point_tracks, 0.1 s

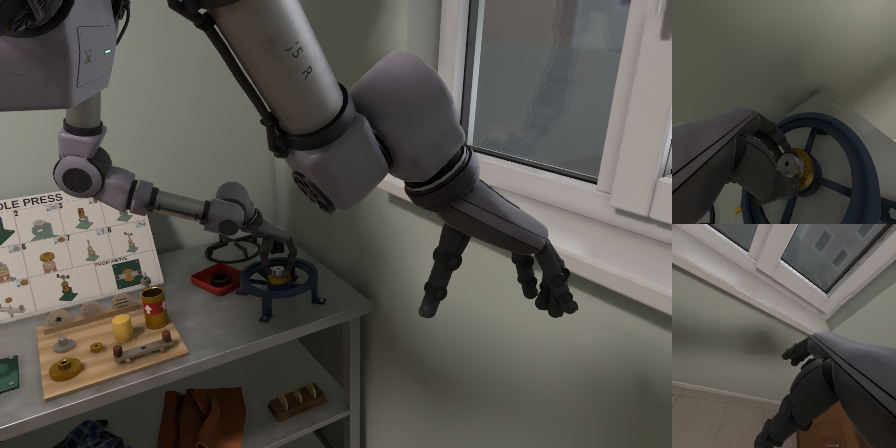R 149 76 511, 1 93 37, 98 -9 19, 96, tips 15 -12 123, 26 105 124, 5 106 125, -16 106 122, -40 102 103. L -148 111 1303, 1 93 36, -82 21 -53, 36, tips 15 -21 124, 23 -72 125, 5 -72 125, -11 -40 66, -27 -38 59. Base. Camera 674, -1 -93 -37
0: (495.7, 184.2, 0.467)
1: (428.8, 305.3, 0.500)
2: (535.6, 291.9, 0.522)
3: (0.015, -0.012, 0.123)
4: (0.026, 0.105, 0.124)
5: (0.005, 0.106, 0.125)
6: (-0.016, 0.106, 0.122)
7: (-0.040, 0.102, 0.103)
10: (274.9, 222.6, 1.260)
11: (267.4, 269.2, 1.288)
12: (286.8, 263.7, 1.318)
13: (0.015, -0.021, 0.124)
14: (0.023, -0.072, 0.125)
15: (0.005, -0.072, 0.125)
16: (-0.011, -0.040, 0.066)
17: (-0.027, -0.038, 0.059)
base: (0.000, 0.000, 0.000)

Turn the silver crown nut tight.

0: (495.9, 184.1, 0.466)
1: (428.8, 305.3, 0.500)
2: (535.7, 291.9, 0.522)
10: (275.3, 222.9, 1.258)
11: (271.5, 271.0, 1.279)
12: (283.9, 262.0, 1.325)
14: (0.022, -0.072, 0.125)
